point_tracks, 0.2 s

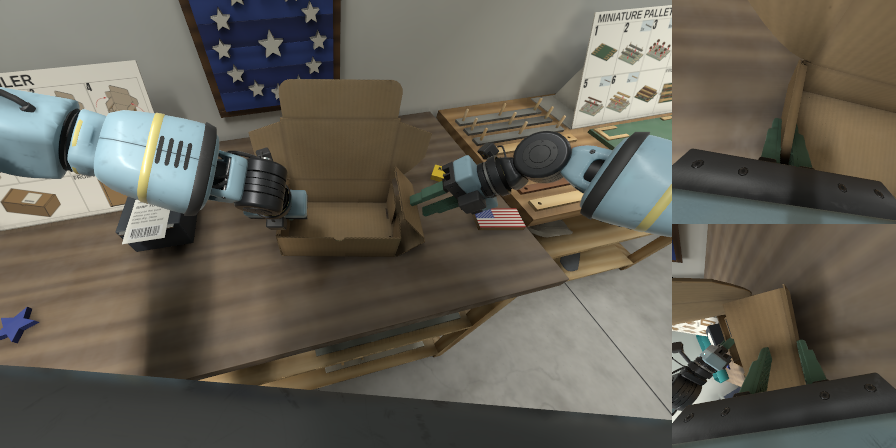R 176 -39 563, -69 30 66, 72 43 55, 37. L -110 -20 615, 0 16 99, 100 1 0, 9. Base. Head 4 53. Camera 511, 0 -61 -79
0: (482.9, 180.5, 0.483)
1: (413.6, 197.3, 0.547)
2: (428.8, 210.2, 0.578)
10: (273.6, 201.1, 0.497)
11: (291.9, 213.9, 0.615)
12: (278.9, 213.8, 0.615)
base: (0.000, 0.000, 0.000)
head: (0.071, 0.919)

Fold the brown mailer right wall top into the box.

0: (465.1, 179.2, 0.481)
1: (398.1, 196.6, 0.547)
2: (414.5, 209.3, 0.577)
10: (274.7, 205.5, 0.506)
11: (290.5, 218.1, 0.624)
12: (281.6, 218.1, 0.624)
head: (0.074, 0.918)
